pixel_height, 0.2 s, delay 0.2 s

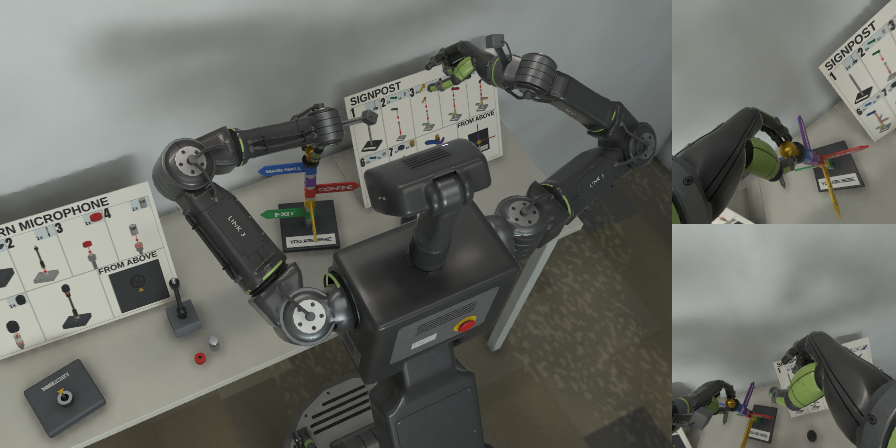R 246 1092 1093, -77 64 -1, -2 0 100, 26, tips 15 18 124, 15 76 126, 6 43 74, -10 40 66, -21 39 60. L 9 1287 1050, -1 100 -1, 35 0 -94, 21, tips 16 -29 124, 24 -65 126, 6 -64 126, -10 -41 57, -21 -40 52. Base. Camera 1590, 4 83 56, 100 -5 0

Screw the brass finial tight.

R432075498500500500499t500500500i500500500m500500500r500500500l500500500 L310150302500586499485t500490498i499506499m500506498r499499499l500500500 B500500500
